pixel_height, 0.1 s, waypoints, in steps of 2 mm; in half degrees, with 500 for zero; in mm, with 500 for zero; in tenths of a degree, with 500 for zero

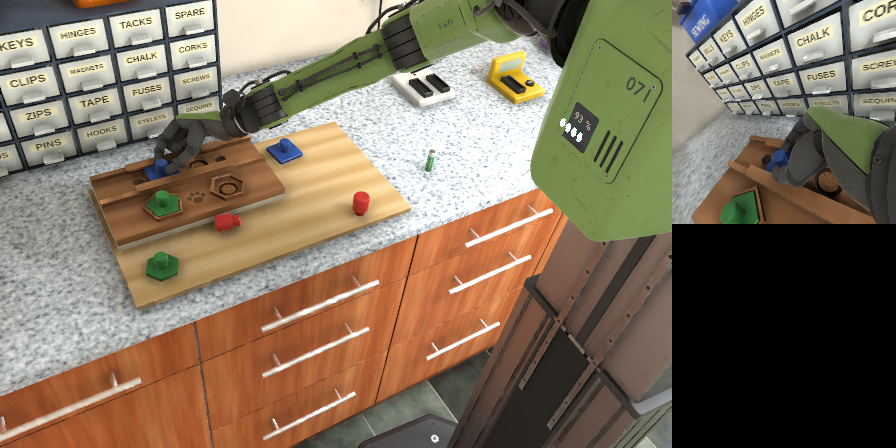R -254 745 864, -56 58 -59, -68 8 73, 15, tips 15 26 124, 15 67 125, 6 45 63, -10 43 56. Base. Camera 1722, 6 71 70, 100 -8 0

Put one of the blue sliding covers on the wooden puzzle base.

R165153498500500500505t500496500i500503501m500499506r500498508 B500500500
